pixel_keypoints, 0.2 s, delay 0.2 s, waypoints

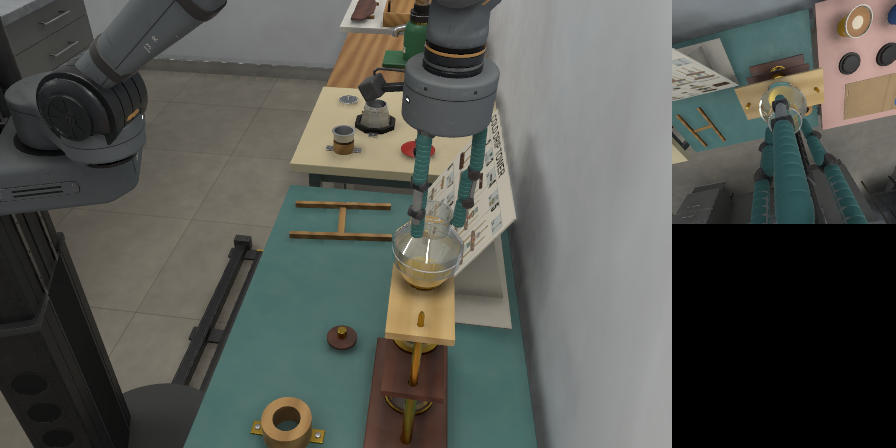R 124 -13 722, 0 78 62, 36 58 -73, 52. Base. Camera 1564, 0 -80 -60

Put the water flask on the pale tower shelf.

R605365503581466499605509508 B500500500
